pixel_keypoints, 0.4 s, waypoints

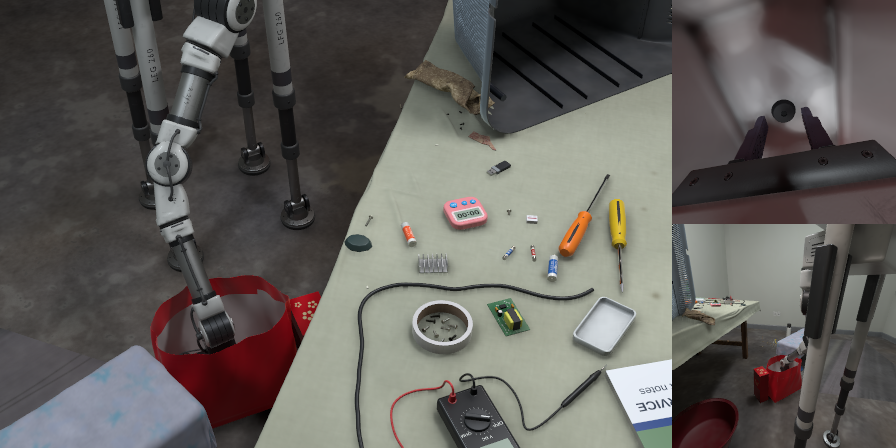R -245 377 2119, 4 69 73, -35 -67 65, 48. Camera 1736, -4 -74 -67

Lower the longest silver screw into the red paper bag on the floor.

R379628450389691454383664451
